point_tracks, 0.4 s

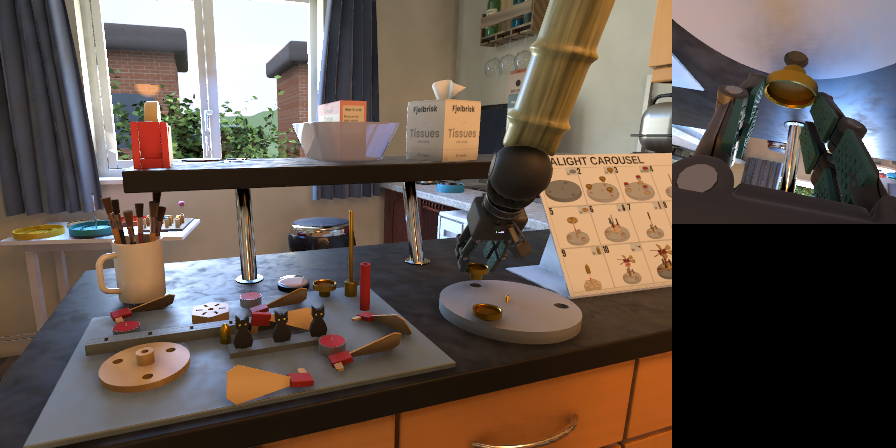R 271 62 817, -1 61 79, -100 0 -2, 44. Base. Camera 311, 0 -98 -21
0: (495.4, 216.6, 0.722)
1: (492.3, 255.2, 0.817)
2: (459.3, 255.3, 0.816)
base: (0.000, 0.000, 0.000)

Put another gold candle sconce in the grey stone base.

0: (494.5, 226.4, 0.726)
1: (489.0, 263.5, 0.822)
2: (461.1, 263.6, 0.821)
